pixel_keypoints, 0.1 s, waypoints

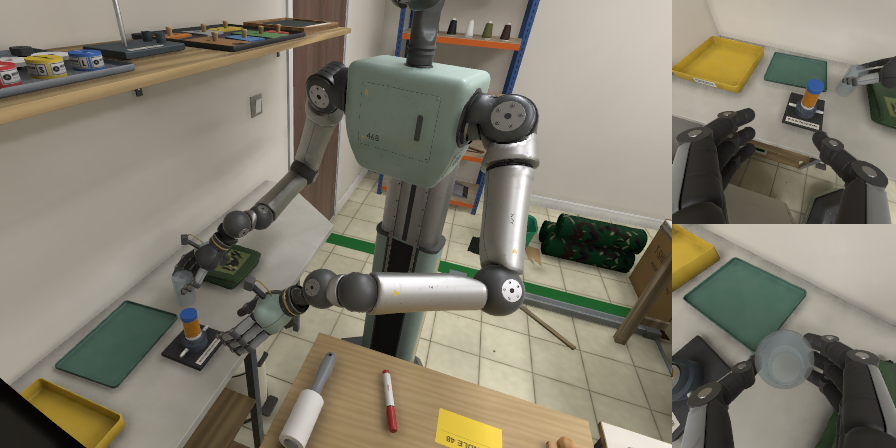R -436 167 1074, -69 71 14, -38 -52 76, 50, tips 0 -33 144, 23 30 146, 0 35 147, -23 30 146. L -217 223 815, -82 42 40, 13 -54 83, 66, tips 0 42 145, 23 -41 146, 0 -41 146, -23 -41 146. Base. Camera 827, 6 -84 -54

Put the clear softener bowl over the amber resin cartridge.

R376531478350586482349568473t500519495i500492498m500485497r500491498 L442623499407628503392675496t500500500i500500500m500500500r500500500 B500500500
